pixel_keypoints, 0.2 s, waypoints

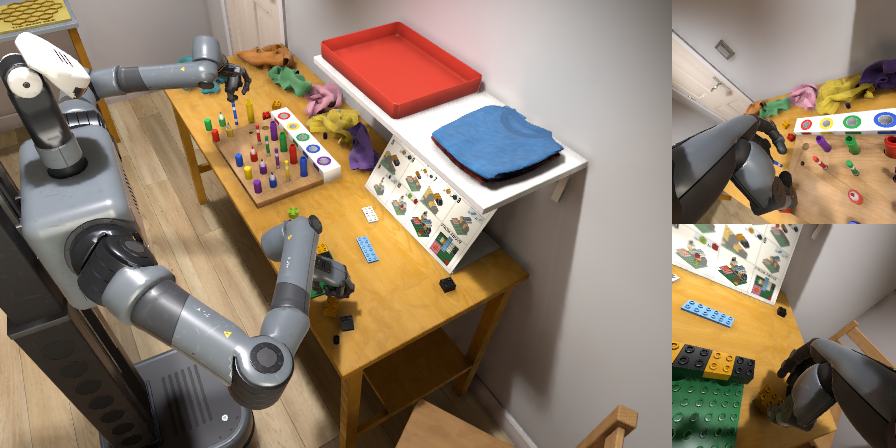R -13 164 1192, 0 68 73, 100 5 -5, 39, tips 16 19 124, 26 74 125, 6 74 125, -13 40 67. L -304 -397 1500, -1 69 72, -32 68 -66, 13, tips 17 -26 107, 26 -67 109, 6 -44 75, -13 -40 67. Base. Camera 1045, 1 -69 -72

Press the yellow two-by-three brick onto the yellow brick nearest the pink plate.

R493563502480604503506611498t500500500i500501500m500500500r500500500 L397256500401313502404307498t500500500i500500500m500500500r500500499 B500500500
